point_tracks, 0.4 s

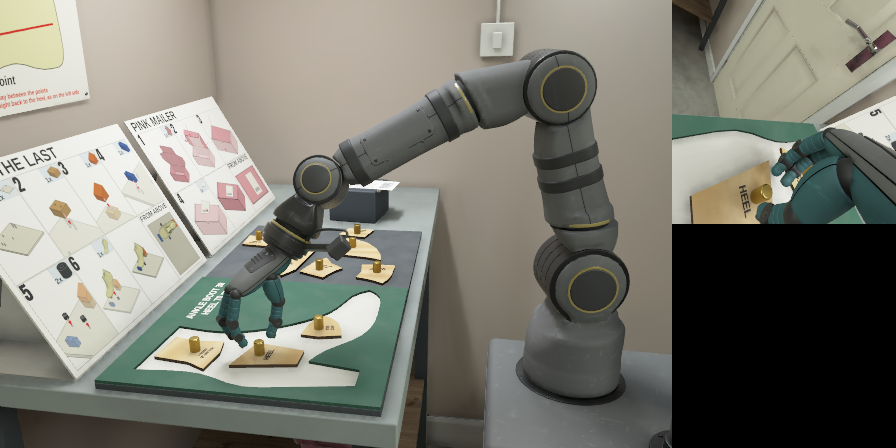R -105 144 809, 3 95 31, -92 15 -37, 26, tips 13 20 104, 20 59 105, 5 59 105. Base. Camera 1244, -3 -95 -31
0: (248.1, 246.9, 0.772)
1: (271.8, 328.9, 0.817)
2: (237.6, 336.4, 0.800)
3: (0.013, 0.020, 0.104)
4: (0.020, 0.059, 0.105)
5: (0.005, 0.059, 0.105)
base: (0.000, 0.000, 0.000)

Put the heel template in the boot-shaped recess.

0: (249.2, 258.2, 0.775)
1: (268.8, 340.2, 0.818)
2: (242.8, 346.1, 0.805)
3: (0.013, 0.025, 0.104)
4: (0.020, 0.052, 0.105)
5: (0.005, 0.052, 0.105)
